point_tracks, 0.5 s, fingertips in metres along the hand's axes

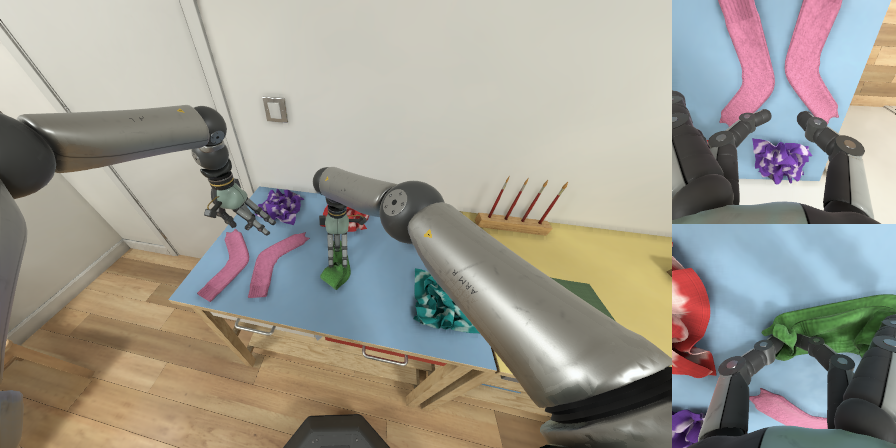R 3 71 815, 0 73 68, 3 68 -73, 10, tips 0 -10 145, 23 103 129, 0 18 146, -23 101 131. L -296 2 691, 0 73 69, -97 -15 16, 29, tips 0 25 145, 23 -103 129, 0 -23 146, -23 -101 131. Base. Camera 1413, 0 -73 -69
0: (336.0, 218.0, 0.733)
1: (335.7, 239.6, 0.826)
2: (336.0, 245.6, 0.804)
3 thumb: (0.000, -0.010, 0.145)
4 index: (0.023, 0.103, 0.129)
5 middle: (0.000, 0.018, 0.146)
6 ring: (-0.023, 0.101, 0.131)
10: (225.9, 191.5, 0.608)
11: (231.7, 222.3, 0.695)
12: (246.2, 224.8, 0.687)
13 thumb: (0.000, 0.025, 0.145)
14 index: (0.023, -0.103, 0.129)
15 middle: (0.000, -0.023, 0.146)
16 ring: (-0.023, -0.101, 0.131)
base: (0.000, 0.000, 0.000)

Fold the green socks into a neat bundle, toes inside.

0: (335.8, 218.8, 0.734)
1: (335.5, 241.2, 0.824)
2: (335.7, 245.3, 0.809)
3 thumb: (0.000, -0.001, 0.142)
4 index: (0.023, 0.102, 0.130)
5 middle: (0.000, 0.010, 0.144)
6 ring: (-0.023, 0.101, 0.130)
10: (225.9, 191.5, 0.609)
11: (231.7, 222.2, 0.695)
12: (246.3, 224.7, 0.687)
16 ring: (-0.023, -0.103, 0.129)
